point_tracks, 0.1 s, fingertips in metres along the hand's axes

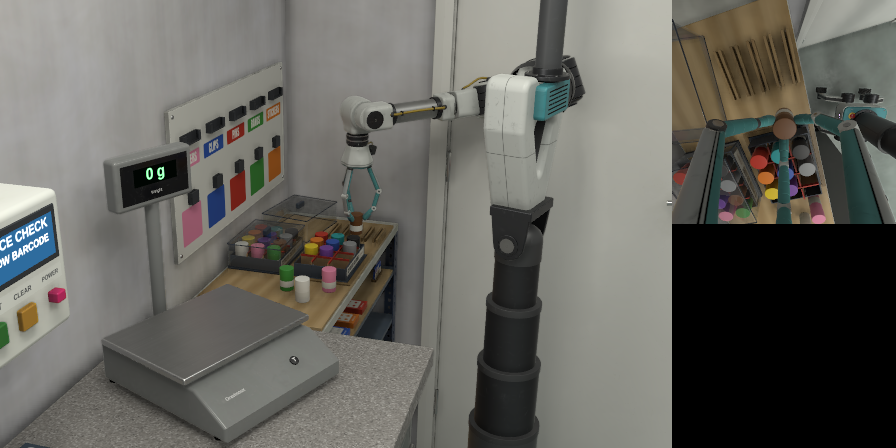R 55 -23 2288, -1 94 35, 46 31 -83, 31, tips 0 -21 199, 20 12 199, -18 10 199. Base. Camera 878, 0 -94 -35
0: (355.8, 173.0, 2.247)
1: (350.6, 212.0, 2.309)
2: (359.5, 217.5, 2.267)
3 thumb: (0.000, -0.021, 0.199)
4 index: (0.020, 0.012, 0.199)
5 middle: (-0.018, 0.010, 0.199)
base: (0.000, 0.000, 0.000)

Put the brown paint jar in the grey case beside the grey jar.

0: (352.3, 164.1, 2.190)
1: (348.6, 205.2, 2.246)
2: (354.9, 209.0, 2.217)
3 thumb: (0.000, -0.008, 0.195)
4 index: (0.002, 0.002, 0.193)
5 middle: (-0.003, 0.002, 0.194)
